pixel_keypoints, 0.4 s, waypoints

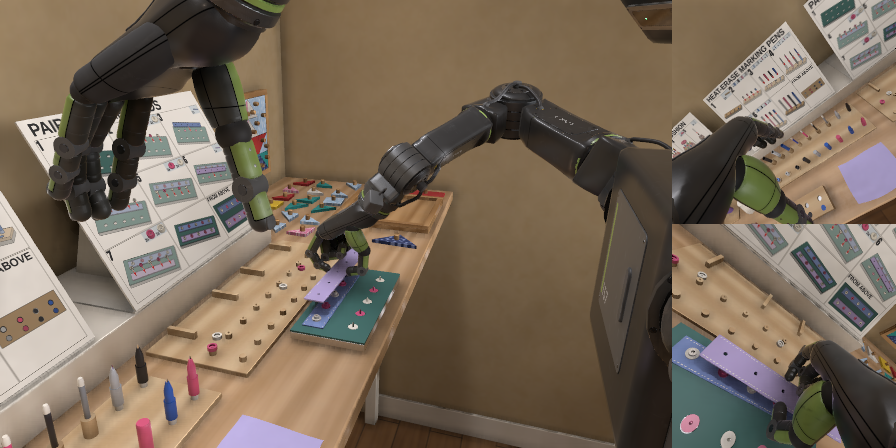R 4 88 907, 0 94 35, -93 -12 34, 16, tips 17 25 107, 18 68 108, 6 44 66, -10 42 59, -21 40 53. L -104 -13 352, 0 94 34, 94 11 -31, 96, tips 15 12 123, 21 -106 124, 4 -106 125, -13 -107 122, -28 -104 102. Base. Camera 435, 0 -94 -34

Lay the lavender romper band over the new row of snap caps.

R527492456532595460520592454t500503499i500497499m500500500r500500500l500500500 L324184499422483500277458500 B500500500
